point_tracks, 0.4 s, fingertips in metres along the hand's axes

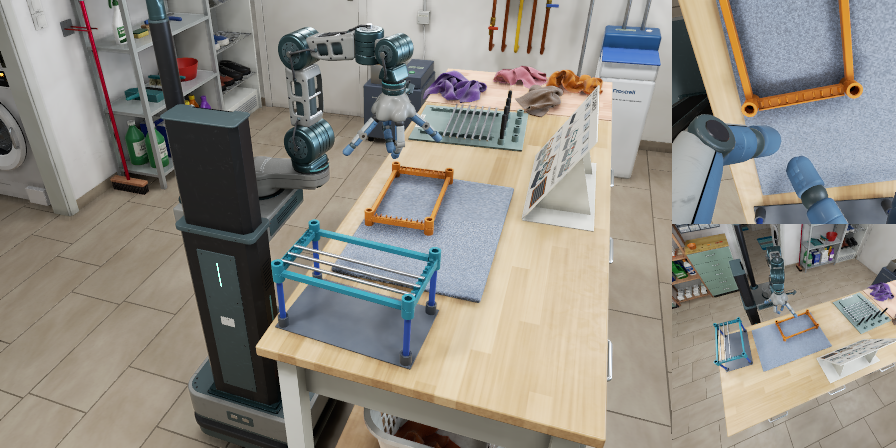R 149 -194 1546, 4 84 55, 25 52 -82, 14, tips 0 -17 157, 124 0 138, 0 16 157, -124 0 138. Base. Camera 1812, -4 -84 -55
0: (392.5, 105.5, 1.481)
1: (389.8, 146.2, 1.560)
2: (394.1, 151.6, 1.532)
3 thumb: (0.000, -0.017, 0.157)
4 index: (0.124, 0.000, 0.138)
5 middle: (0.000, 0.016, 0.157)
6 ring: (-0.124, 0.000, 0.138)
base: (0.000, 0.000, 0.000)

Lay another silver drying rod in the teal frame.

0: (399.1, 101.7, 1.577)
1: (395.2, 140.2, 1.656)
2: (401.4, 144.9, 1.630)
5 middle: (0.000, 0.017, 0.157)
6 ring: (-0.125, 0.000, 0.138)
